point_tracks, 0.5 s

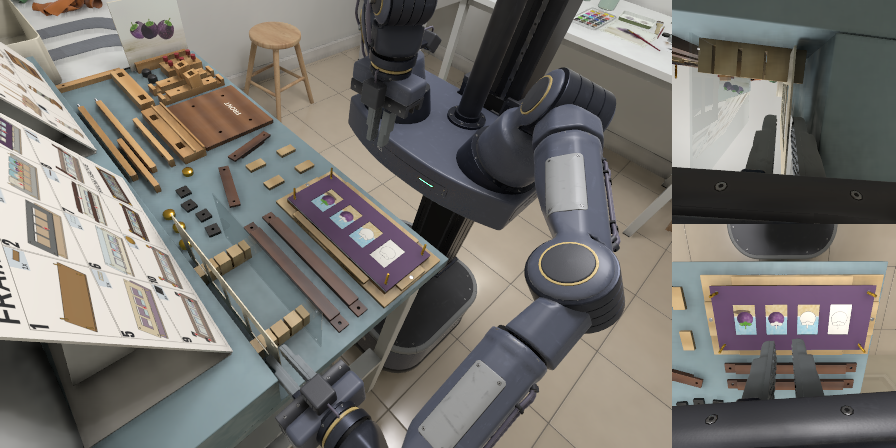R 74 -155 671, -7 64 76, 72 56 -40, 14. L -80 197 558, -66 -42 62, -74 50 -45, 13. Base. Camera 634, 7 -64 -77
0: (389.3, 70.0, 0.580)
1: (369.7, 130.2, 0.678)
2: (384.5, 139.3, 0.665)
10: (334.0, 419.7, 0.483)
11: (270.6, 366.0, 0.550)
12: (288.9, 351.2, 0.565)
base: (0.000, 0.000, 0.000)

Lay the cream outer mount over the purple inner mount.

0: (389.5, 69.9, 0.580)
1: (369.9, 130.2, 0.678)
2: (384.7, 139.2, 0.665)
10: (333.1, 419.1, 0.483)
11: (273.5, 362.5, 0.554)
12: (284.6, 353.6, 0.563)
